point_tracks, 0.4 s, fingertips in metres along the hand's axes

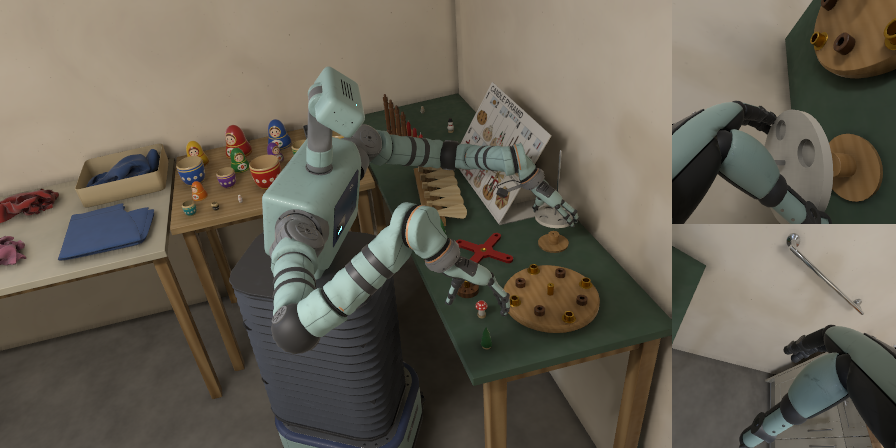R 258 147 1099, 16 81 57, 93 8 -37, 81, tips 13 -10 103, 18 89 104, 3 90 105. L 592 -19 1621, 39 62 68, -66 -32 68, 81, tips 13 16 100, 18 -95 101, 3 -95 102. Base. Camera 1897, -16 -81 -57
0: (473.5, 251.8, 1.031)
1: (448.0, 299.4, 1.118)
2: (503.4, 306.3, 1.081)
3 thumb: (0.013, -0.010, 0.103)
4 index: (0.018, 0.089, 0.104)
5 middle: (0.003, 0.090, 0.105)
10: (546.8, 186.5, 1.540)
11: (536.9, 210.1, 1.655)
12: (570.6, 221.9, 1.587)
13 thumb: (0.013, 0.016, 0.100)
14 index: (0.018, -0.095, 0.101)
15 middle: (0.003, -0.095, 0.102)
base: (0.000, 0.000, 0.000)

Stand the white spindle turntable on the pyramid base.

0: (473.5, 251.9, 1.031)
1: (448.0, 299.4, 1.118)
2: (503.5, 306.3, 1.081)
10: (546.7, 186.3, 1.540)
11: (536.8, 209.9, 1.655)
12: (570.4, 221.6, 1.587)
13 thumb: (0.011, 0.009, 0.102)
14 index: (0.018, -0.086, 0.104)
15 middle: (0.004, -0.089, 0.103)
